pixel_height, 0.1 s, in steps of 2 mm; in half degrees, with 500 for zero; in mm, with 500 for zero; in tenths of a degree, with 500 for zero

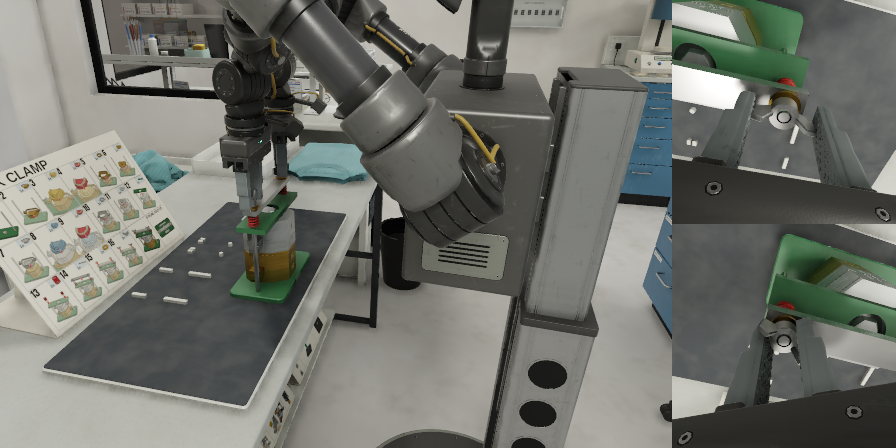R -115 340 986, 0 100 0, 27 0 -96, 20. L -153 341 826, 0 100 0, -22 0 -97, 44. Base. Camera 1386, 0 43 90, 100 0 0

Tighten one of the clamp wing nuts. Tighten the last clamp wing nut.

R280168523500493500536 L250196524500492500512 B500500500
